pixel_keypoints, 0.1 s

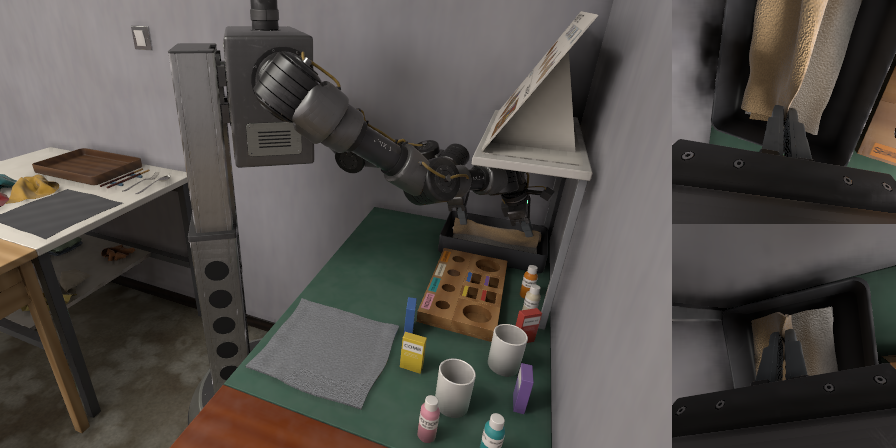R 557 21 1264, 48 74 47, -33 64 -69, 5. L 388 -14 1327, 31 78 55, -36 63 -69, 4. Base. Camera 668, 1 -89 -45

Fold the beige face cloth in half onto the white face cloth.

R679468496689511499689522494 L619449499624500499625496495 B500500500
